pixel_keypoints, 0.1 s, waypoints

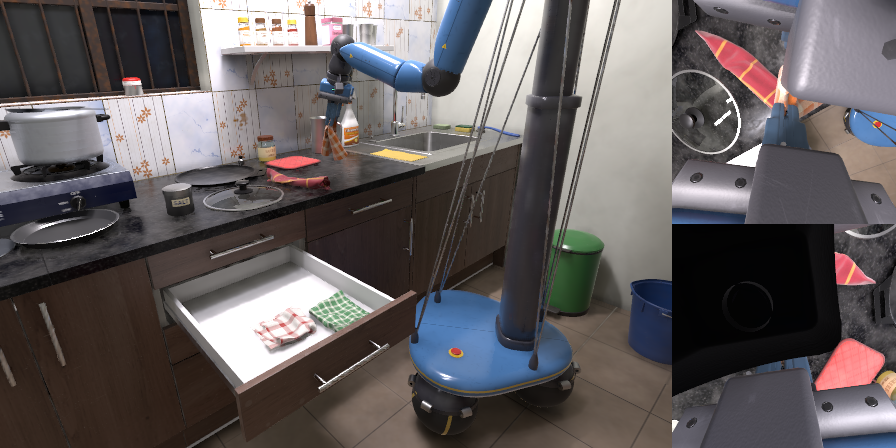R -11 -354 1362, -22 95 23, -97 -23 1, 7. L -20 -334 1284, -18 81 56, 97 23 -1, 3. Base. Camera 1182, -4 -93 -37

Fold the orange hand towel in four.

R504292501499346500494345500 L500290500498346500489343500 B499519554
